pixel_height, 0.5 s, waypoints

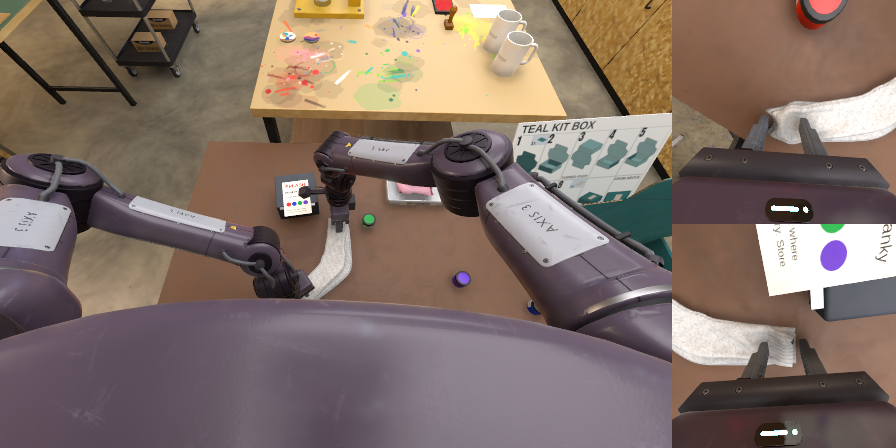R 8 726 374, 1 100 -7, -9 7 99, 44. L -102 726 145, 7 100 4, 81 -8 58, 44. Base. Camera 741, 0 89 45, 100 0 0

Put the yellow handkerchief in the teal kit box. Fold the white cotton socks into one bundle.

R337221014501501500487 L297298012500501500486 B500500500
